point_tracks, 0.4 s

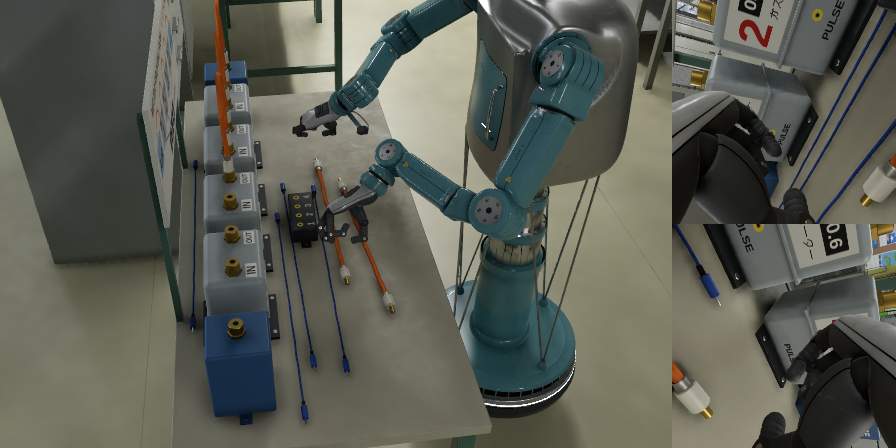R -56 -235 2031, -8 36 93, -99 7 -11, 22, tips 17 21 106, 17 73 108, 6 44 74. L 15 47 1683, -3 99 15, 98 0 21, 22, tips 17 -22 106, 17 -73 107, 6 -44 74. Base. Camera 1204, -1 -78 -63
0: (316.2, 112.2, 1.919)
1: (321.6, 134.2, 2.033)
2: (306.0, 135.0, 2.028)
3: (0.017, 0.021, 0.106)
4: (0.017, 0.073, 0.108)
5: (0.006, 0.044, 0.074)
10: (343.4, 190.3, 1.666)
11: (351.0, 244.4, 1.688)
12: (332.6, 244.6, 1.679)
13: (0.017, -0.022, 0.106)
14: (0.017, -0.073, 0.107)
15: (0.006, -0.044, 0.074)
base: (0.000, 0.000, 0.000)

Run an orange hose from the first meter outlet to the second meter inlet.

0: (318.1, 129.3, 1.951)
1: (323.5, 147.7, 2.067)
2: (308.1, 149.0, 2.062)
4: (0.017, 0.072, 0.108)
5: (0.007, 0.044, 0.074)
10: (340.1, 208.5, 1.696)
11: (353.7, 260.8, 1.712)
12: (335.4, 262.7, 1.707)
14: (0.016, -0.072, 0.107)
